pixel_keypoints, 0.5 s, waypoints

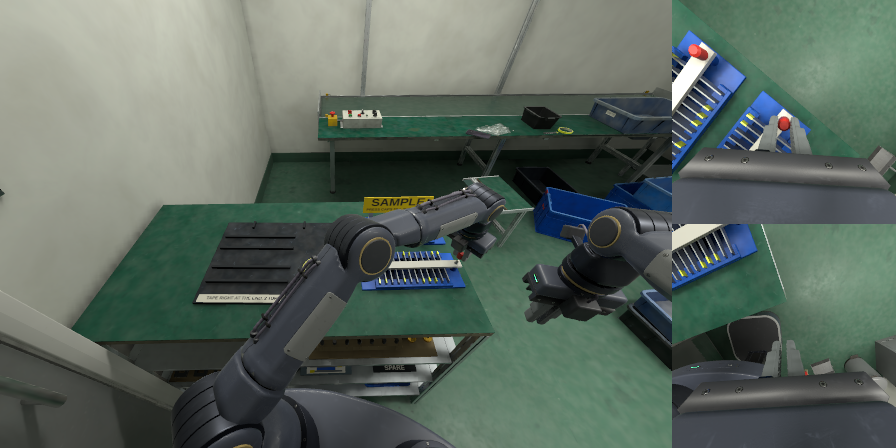R 382 174 470, 0 71 70, 97 17 -17, 8. L 358 85 705, 21 59 78, 59 56 -58, 17. Base. Camera 635, 0 -72 -70

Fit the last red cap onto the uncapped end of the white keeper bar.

R742583500688632501708638499 L629514515624551520618544506 B500500500
